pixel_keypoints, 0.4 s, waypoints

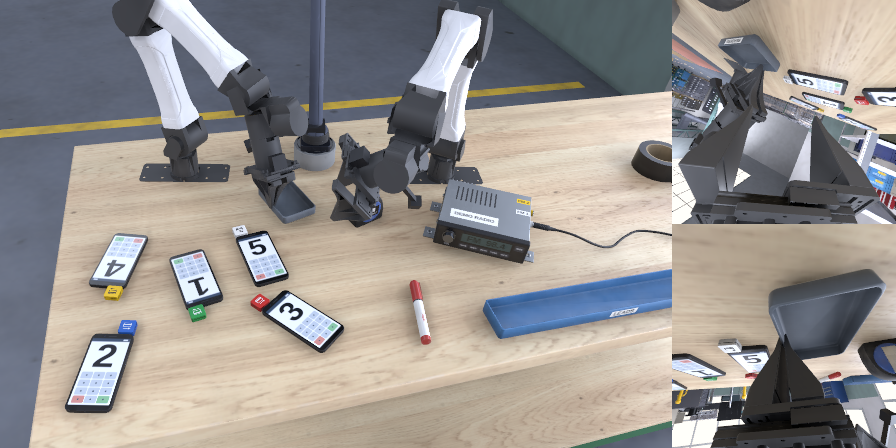R -138 -45 1148, 18 93 33, 84 -32 45, 2. L 6 -43 1019, -82 25 52, -11 81 -57, 75. Camera 765, 6 -75 -66

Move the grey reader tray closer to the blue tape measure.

R423393506432476507439473505 L558436500
